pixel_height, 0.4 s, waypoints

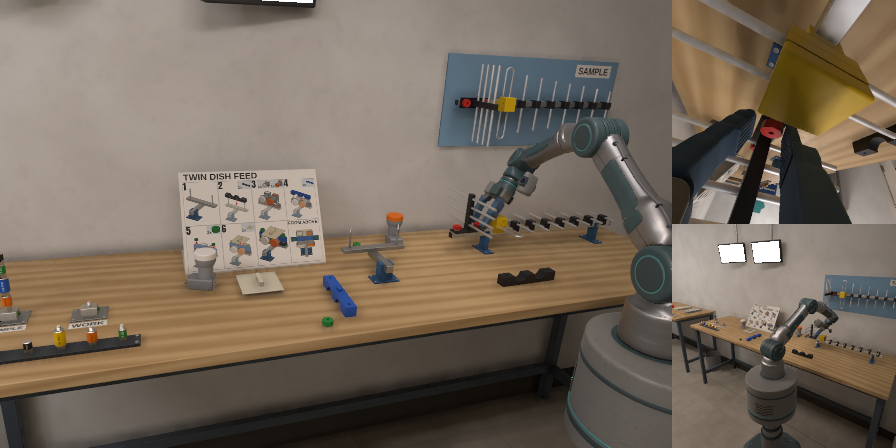R 522 530 1600, -50 82 -27, 48 1 -88, 36. Base. Camera 631, 2 33 94, 100 -5 0

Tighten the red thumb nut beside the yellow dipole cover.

R481223100499459499486 B500500500
